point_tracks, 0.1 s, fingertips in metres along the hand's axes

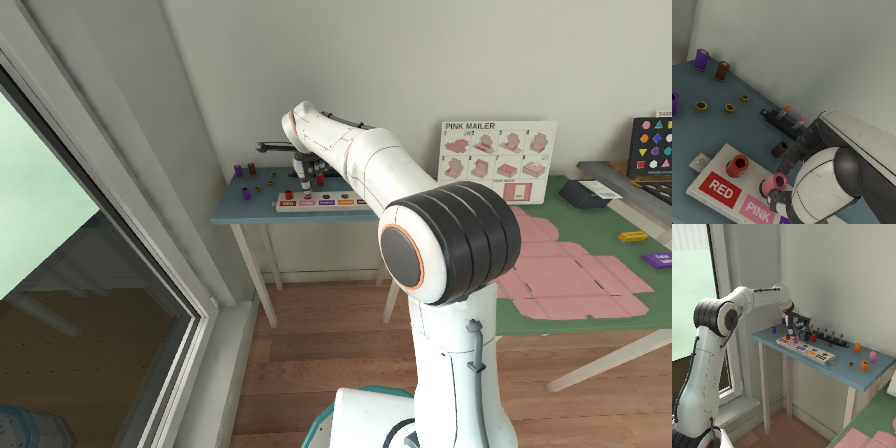R -95 -127 806, 0 71 71, -4 -71 71, 9, tips 22 45 176, 23 87 178, 9 64 89, -14 61 79, -31 59 72. Base. Camera 515, 0 -74 -67
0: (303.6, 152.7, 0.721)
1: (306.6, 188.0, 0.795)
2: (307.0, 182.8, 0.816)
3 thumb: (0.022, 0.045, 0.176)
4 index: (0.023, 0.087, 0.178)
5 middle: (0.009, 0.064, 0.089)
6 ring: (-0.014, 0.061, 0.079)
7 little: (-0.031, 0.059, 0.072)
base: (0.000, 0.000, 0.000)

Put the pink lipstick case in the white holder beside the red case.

0: (303.9, 156.2, 0.728)
1: (307.0, 189.9, 0.806)
2: (307.2, 186.4, 0.820)
3 thumb: (0.023, 0.056, 0.174)
4 index: (0.024, 0.076, 0.175)
6 ring: (-0.014, 0.062, 0.079)
